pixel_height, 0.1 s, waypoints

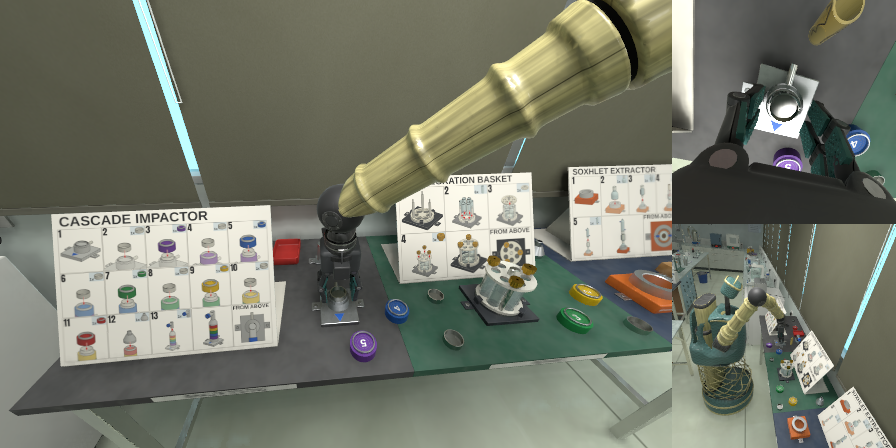R 7 408 385, -1 99 12, 100 0 8, 58. Base. Camera 472, 0 51 86, 100 0 0

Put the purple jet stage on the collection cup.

R359316083490498499516 B500500500
